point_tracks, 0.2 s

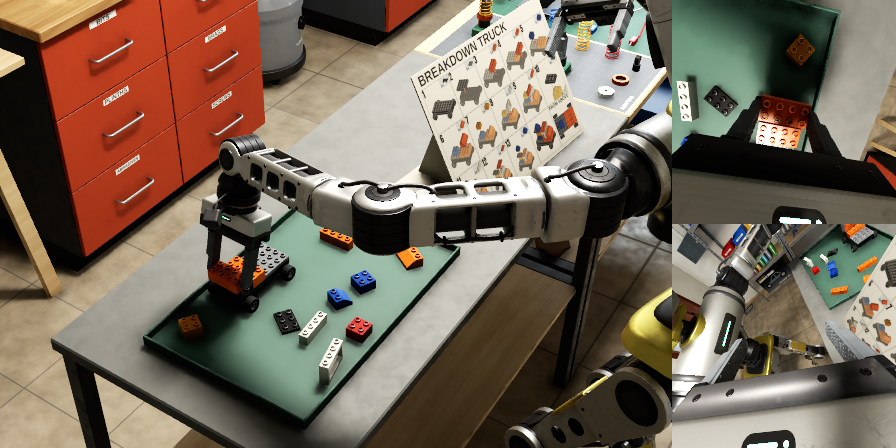R 418 -303 1687, -38 87 -32, -70 -5 71, 110. L -175 78 1631, -15 89 44, -80 -37 47, 62. Base. Camera 1989, -1 -78 -62
0: (601.0, -10.7, 1.725)
1: (614.8, 42.0, 1.641)
2: (547.8, 48.2, 1.733)
10: (236.2, 205.5, 1.578)
11: (210.3, 260.9, 1.651)
12: (247.9, 280.4, 1.612)
base: (0.000, 0.000, 0.000)

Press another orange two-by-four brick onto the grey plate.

0: (601.1, -10.7, 1.725)
1: (614.9, 42.0, 1.640)
2: (547.9, 48.2, 1.733)
10: (236.2, 208.3, 1.583)
11: (213.2, 265.0, 1.652)
12: (245.0, 281.3, 1.619)
